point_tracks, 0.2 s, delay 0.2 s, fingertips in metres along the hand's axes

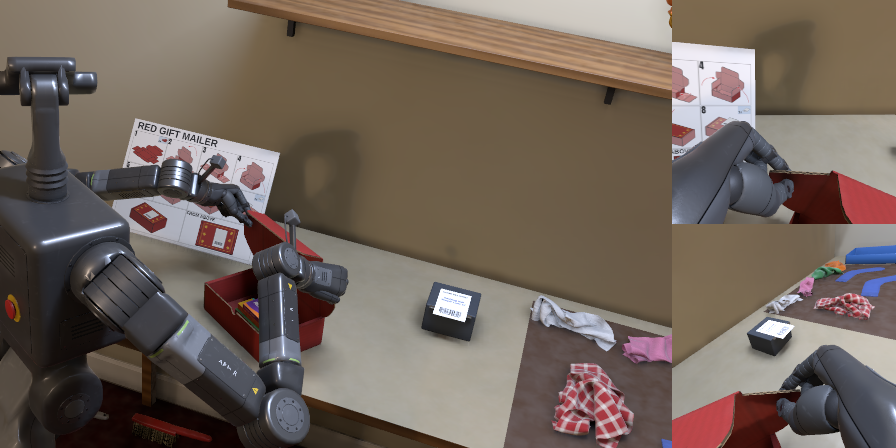R -19 126 1687, -6 28 96, 99 10 3, 0, tips 12 48 122, 16 60 125, 6 45 63, -10 42 56, -22 41 51. L -205 -7 1884, 60 76 26, -20 46 -86, 0, tips 12 -43 122, 16 -54 126, 7 -45 63, -10 -42 56, -22 -42 51. Base. Camera 1114, 12 -87 -48
0: (329.3, 269.8, 1.572)
1: (321.5, 281.7, 1.687)
2: (330.9, 282.6, 1.688)
3 thumb: (0.012, 0.048, 0.122)
4 index: (0.016, 0.060, 0.125)
5 middle: (0.006, 0.045, 0.063)
6 ring: (-0.010, 0.042, 0.056)
7 little: (-0.022, 0.041, 0.051)
10: (216.5, 181.0, 1.853)
11: (247.5, 221.8, 1.876)
12: (250.0, 217.9, 1.893)
13 thumb: (0.012, -0.043, 0.122)
14 index: (0.016, -0.054, 0.126)
15 middle: (0.007, -0.045, 0.063)
16 ring: (-0.010, -0.042, 0.056)
17 little: (-0.022, -0.042, 0.051)
base: (0.000, 0.000, 0.000)

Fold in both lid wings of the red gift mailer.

0: (304.8, 263.8, 1.584)
1: (307.8, 277.1, 1.700)
2: (316.7, 279.3, 1.696)
3 thumb: (0.019, 0.054, 0.119)
4 index: (0.018, 0.043, 0.118)
6 ring: (-0.010, 0.043, 0.056)
7 little: (-0.022, 0.042, 0.050)
10: (215.6, 192.0, 1.809)
11: (250.0, 229.6, 1.848)
12: (250.6, 225.4, 1.866)
13 thumb: (0.019, -0.052, 0.119)
14 index: (0.020, -0.036, 0.118)
16 ring: (-0.011, -0.042, 0.056)
17 little: (-0.021, -0.042, 0.051)
